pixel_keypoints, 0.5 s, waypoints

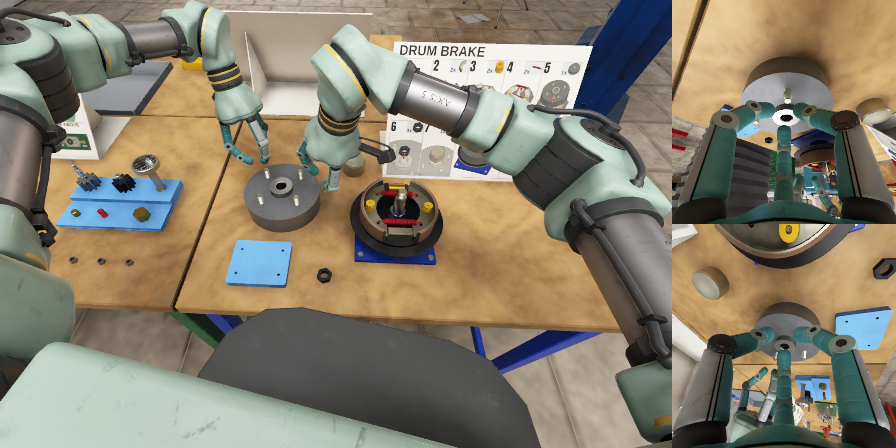R -21 -97 581, -15 37 92, -75 56 -35, 25, tips 0 -21 147, 18 10 146, -18 10 146. L -171 -152 669, 21 74 63, 31 -67 68, 25, tips 0 21 147, 18 -10 146, -18 -10 147. Base. Head 13 54. Camera 564, 0 -59 -81

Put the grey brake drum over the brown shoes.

R464386576470438557445440562t500500500i500501500m499501500 L399317502428389506416406499t500500500i500500500m500500500 B500500501
